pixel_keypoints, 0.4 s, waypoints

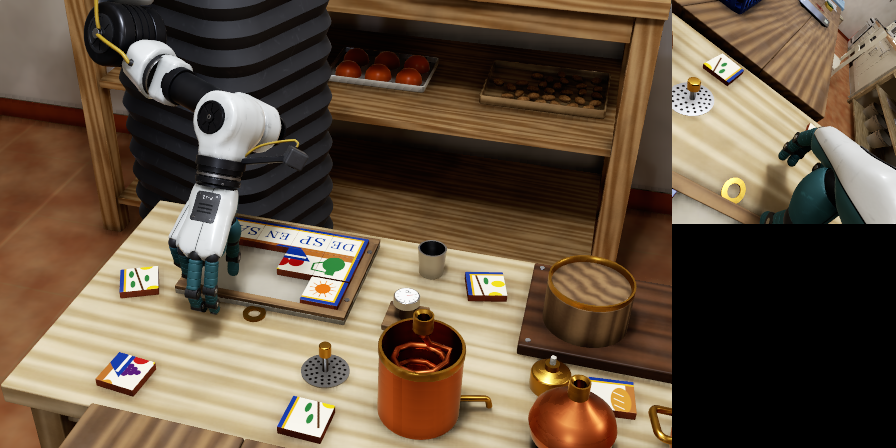R -156 83 1245, 3 78 62, -33 59 -73, 62, tips 15 8 125, 23 85 125, 6 85 125, -10 40 66, -21 39 59. Base. Camera 1579, 0 -83 -56

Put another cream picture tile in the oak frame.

R289560437318641439281705430t500500500i500500500m500501500r500500500l501500499 B500500500
